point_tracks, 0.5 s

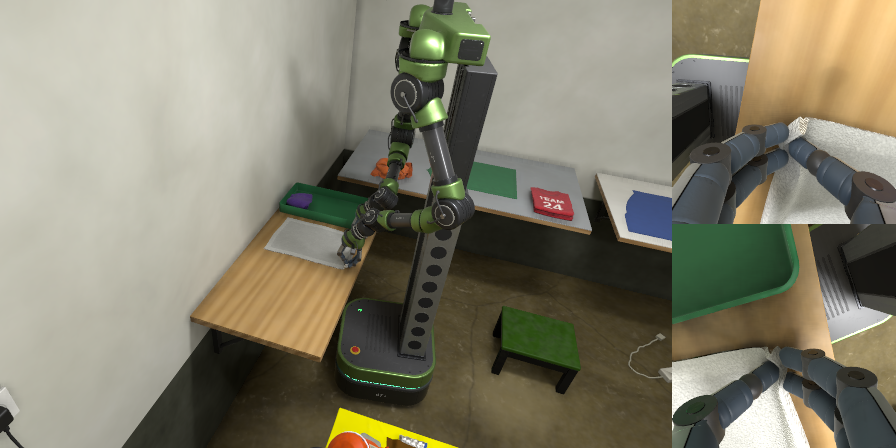R 113 50 1912, -12 80 59, 87 37 -32, 0, tips 0 -12 146, 12 4 147, -12 4 147. L 53 154 1755, -12 81 58, -98 -18 5, 0, tips 0 13 145, 12 -5 147, -12 -3 147. Base. Camera 1959, 7 -82 -57
0: (365.2, 212.0, 1.841)
1: (358.7, 233.5, 1.915)
2: (362.8, 235.2, 1.909)
3: (0.000, -0.012, 0.146)
4: (0.012, 0.004, 0.147)
5: (-0.012, 0.004, 0.147)
10: (352.5, 237.8, 1.685)
11: (345.7, 260.8, 1.755)
12: (350.6, 261.7, 1.754)
13: (0.000, 0.013, 0.145)
14: (0.012, -0.005, 0.147)
15: (-0.012, -0.003, 0.147)
base: (0.000, 0.000, 0.000)

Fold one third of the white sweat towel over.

0: (353.5, 196.7, 1.819)
1: (348.6, 219.4, 1.892)
2: (352.7, 220.9, 1.885)
3: (0.000, -0.002, 0.142)
4: (0.012, -0.003, 0.143)
5: (-0.012, -0.005, 0.144)
10: (339.6, 221.5, 1.663)
11: (334.3, 245.9, 1.732)
12: (339.2, 246.7, 1.731)
13: (0.000, 0.004, 0.142)
14: (0.012, 0.002, 0.144)
15: (-0.012, 0.005, 0.144)
